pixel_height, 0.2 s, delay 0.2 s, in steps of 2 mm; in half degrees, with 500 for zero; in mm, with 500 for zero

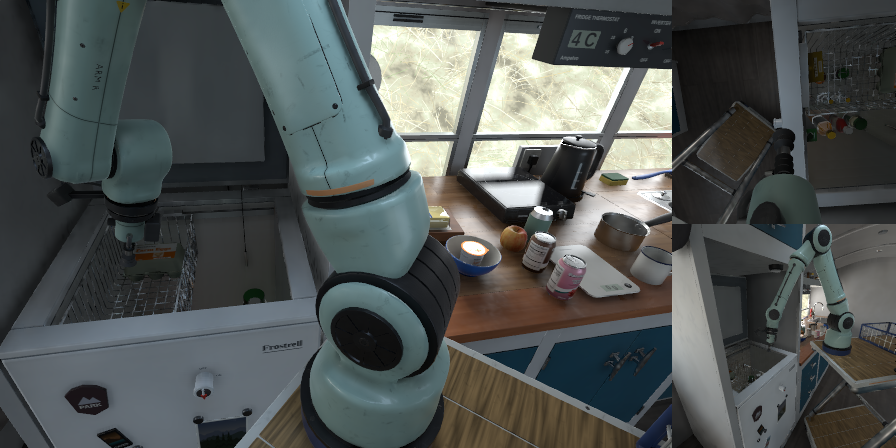R -308 404 485, -24 97 -3, -36 -6 93, 40. Camera 1423, 4 53 84, 100 -7 0

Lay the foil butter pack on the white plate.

R108290460508499485500
